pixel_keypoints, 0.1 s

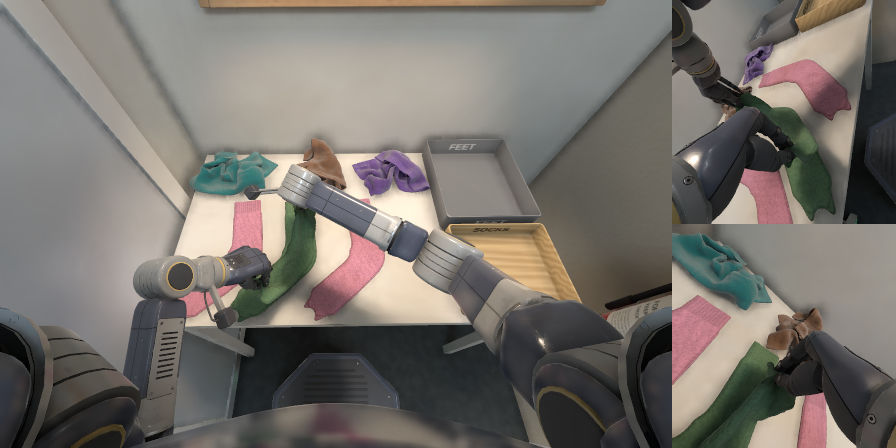R -97 -57 759, 1 53 85, -11 -84 53, 0, tips 15 39 125, 22 50 126, 5 49 125, -12 47 122, -27 49 109. L -175 137 639, -1 53 85, -71 59 -38, 0, tips 16 -38 125, 22 -51 126, 8 -50 126, -12 -46 122, -27 -49 109. Base. Head 0 58. Camera 1509, 0 -53 -85

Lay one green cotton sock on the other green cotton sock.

R455431522461478520460470519t505539479i497478490m500492495l500500500 L407559527418594523424585523t504461479i496524488m497512493r500500500l500499500 B500500500
